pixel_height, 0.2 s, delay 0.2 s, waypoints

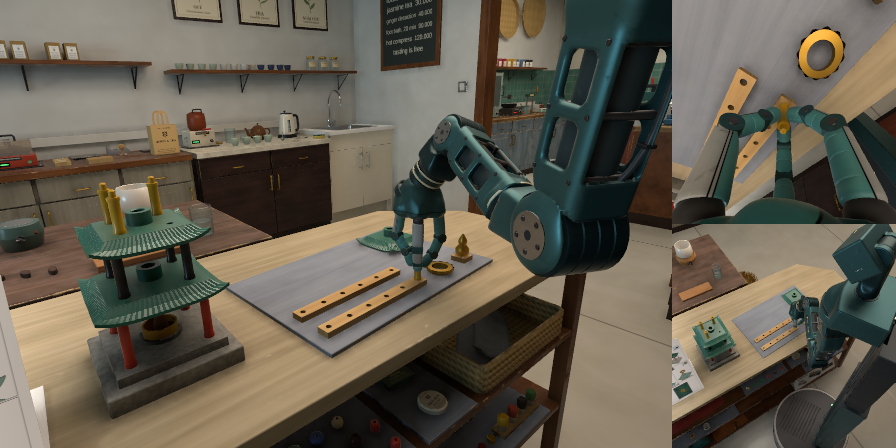R 145 302 704, 0 100 0, 73 0 -68, 9, tips 0 -13 152, 11 6 152, -11 7 153. Base. Camera 360, -1 30 95, 100 4 0

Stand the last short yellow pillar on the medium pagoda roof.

R413247086500500500491t500510495i486492491m515492491 B500500500
